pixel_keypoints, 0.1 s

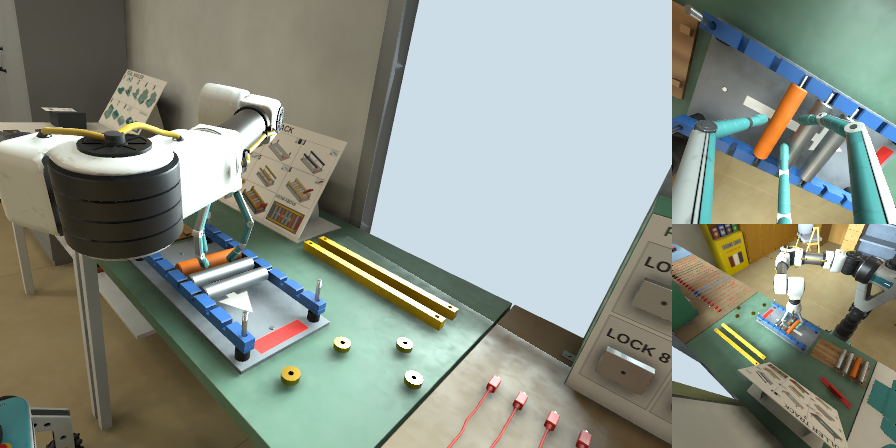R -248 64 769, -18 91 36, 72 37 -58, 52, tips 0 -35 199, 27 16 199, -26 15 200. Base. Camera 453, 16 -91 -38

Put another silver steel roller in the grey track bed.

R381462500369535497386555502t500504500i501500500m500500500 B500500500
